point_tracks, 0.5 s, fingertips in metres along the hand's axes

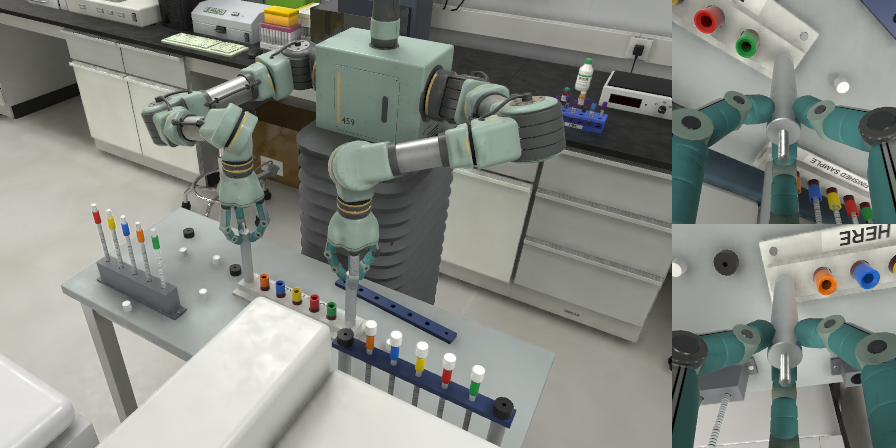R -190 22 1160, -2 83 56, 33 54 -78, 15, tips 0 -15 145, 14 8 146, -14 8 146. L 30 99 1053, -1 82 57, 85 -29 43, 15, tips 0 15 146, 13 -8 146, -14 -8 146. Base. Camera 831, 1 -82 -57
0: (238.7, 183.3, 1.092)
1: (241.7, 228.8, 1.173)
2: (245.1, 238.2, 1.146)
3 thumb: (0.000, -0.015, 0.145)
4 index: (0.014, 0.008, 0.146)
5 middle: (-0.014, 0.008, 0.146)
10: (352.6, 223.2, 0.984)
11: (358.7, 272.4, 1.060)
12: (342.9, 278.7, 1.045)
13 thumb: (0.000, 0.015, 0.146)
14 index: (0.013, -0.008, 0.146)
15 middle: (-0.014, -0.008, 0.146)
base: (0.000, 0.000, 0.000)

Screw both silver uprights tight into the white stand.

0: (238.4, 183.6, 1.093)
1: (241.0, 228.0, 1.177)
2: (245.2, 239.4, 1.144)
3 thumb: (0.000, -0.018, 0.146)
4 index: (0.017, 0.010, 0.146)
5 middle: (-0.016, 0.009, 0.147)
10: (351.9, 223.0, 0.984)
11: (359.7, 271.4, 1.062)
12: (340.4, 279.2, 1.044)
13 thumb: (0.000, 0.019, 0.146)
14 index: (0.016, -0.010, 0.146)
15 middle: (-0.017, -0.010, 0.146)
